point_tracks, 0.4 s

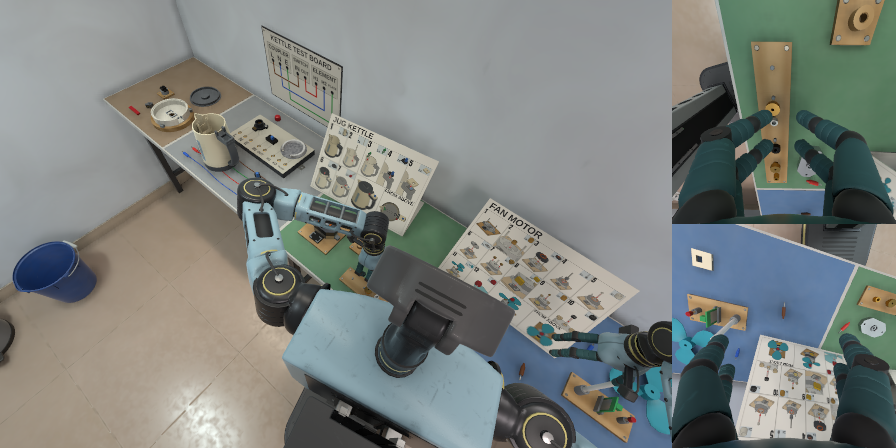R 556 299 719, -5 48 87, -89 -41 18, 112, tips 19 -66 131, 19 66 131, -19 66 131, -19 -66 131. L 112 148 1001, 6 62 78, 66 -62 44, 24, tips 19 20 131, 19 -20 131, -19 -20 131, -19 20 131. Base. Camera 1020, 2 -56 -83
0: (632.2, 350.6, 0.614)
1: (617.6, 372.9, 0.707)
2: (556.1, 343.9, 0.731)
3: (0.019, -0.066, 0.131)
4: (0.019, 0.066, 0.131)
5: (-0.019, 0.066, 0.131)
6: (-0.019, -0.066, 0.131)
10: (372.6, 249.4, 0.907)
11: (375.6, 266.2, 1.011)
12: (366.9, 275.9, 0.991)
13: (0.019, 0.020, 0.131)
14: (0.019, -0.020, 0.131)
15: (-0.019, -0.020, 0.131)
16: (-0.019, 0.020, 0.131)
base: (0.000, 0.000, 0.000)

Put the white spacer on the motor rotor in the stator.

0: (632.6, 350.8, 0.614)
1: (617.8, 373.1, 0.708)
2: (556.3, 344.1, 0.731)
10: (384.3, 276.9, 0.921)
11: (386.2, 290.5, 1.025)
12: (377.8, 300.5, 1.006)
16: (-0.019, 0.021, 0.131)
